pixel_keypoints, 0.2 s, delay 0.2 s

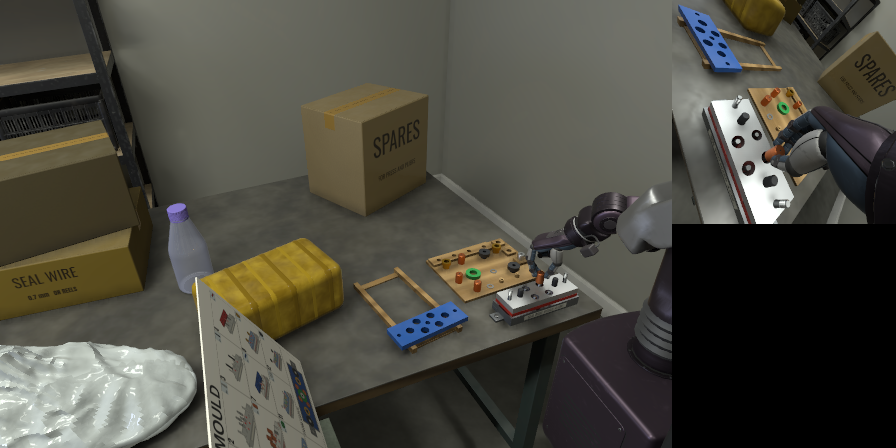R 452 106 1048, 6 85 52, -77 -29 57, 8, tips 12 29 104, 20 51 106, 5 49 105, -9 36 47, -18 35 42. Base. Camera 741, -7 -85 -52

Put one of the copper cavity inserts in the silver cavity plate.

R714505499709575503700570498t503517494i498487495m500494497r500500500l500500500 B500500500
